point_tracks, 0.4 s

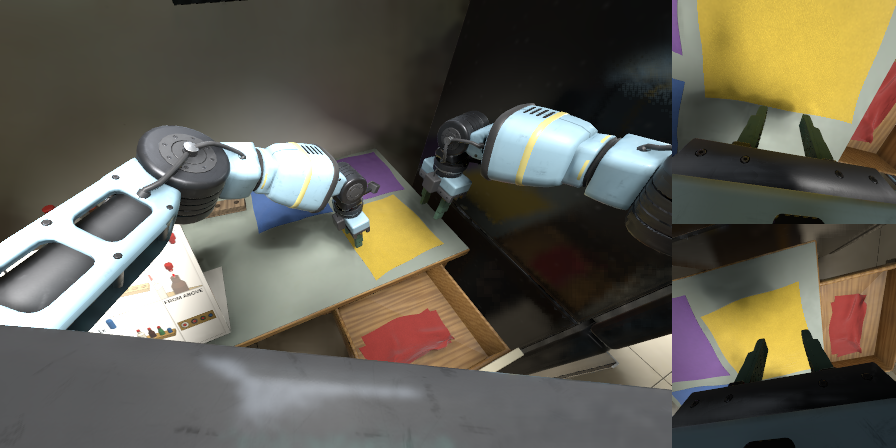R 250 -45 641, 1 64 77, 40 71 -59, 48. L 50 35 698, 14 59 79, 46 67 -58, 46. Base. Head 5 50. Camera 1406, 0 -64 -77
0: (446.3, 168.8, 0.548)
1: (422.7, 197.5, 0.661)
2: (439.0, 214.9, 0.621)
10: (348.6, 208.2, 0.602)
11: (358.5, 243.7, 0.678)
12: (346.9, 227.3, 0.717)
base: (0.000, 0.000, 0.000)
head: (0.088, 0.872)

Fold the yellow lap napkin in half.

0: (446.3, 168.9, 0.548)
1: (422.6, 197.5, 0.661)
2: (439.0, 214.9, 0.621)
10: (355.5, 211.9, 0.625)
11: (366.7, 244.3, 0.703)
12: (354.6, 228.7, 0.741)
